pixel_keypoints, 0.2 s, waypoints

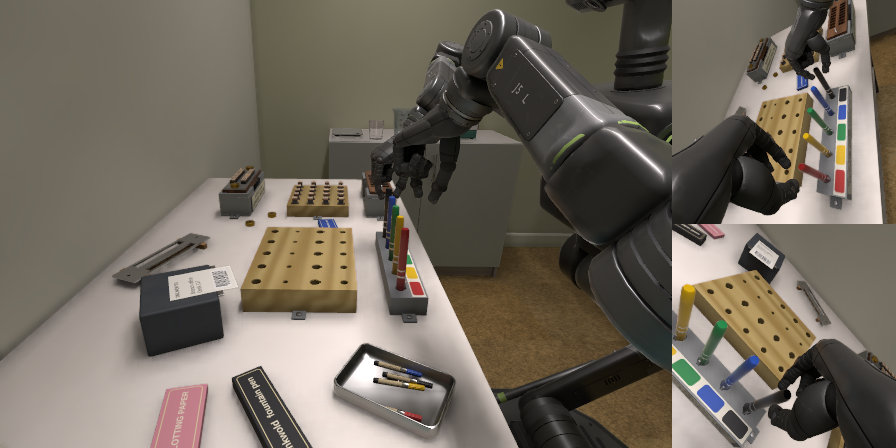R 117 -68 839, 0 92 39, -97 10 -24, 9, tips 15 30 124, 15 64 126, 6 44 70, -10 41 61, -22 39 56. L 138 -50 587, -1 92 39, 57 32 -75, 5, tips 15 -32 124, 15 -61 126, 7 -43 74, -10 -40 66, -22 -39 59. Base. Camera 402, 1 -92 -39

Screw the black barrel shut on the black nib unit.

R554371500557450508545454493t500500500i500500500m500500503r500500504l500500501 L597331500595454497581447503t500499501i500500500m500500500r500500499l500500500 B500499500
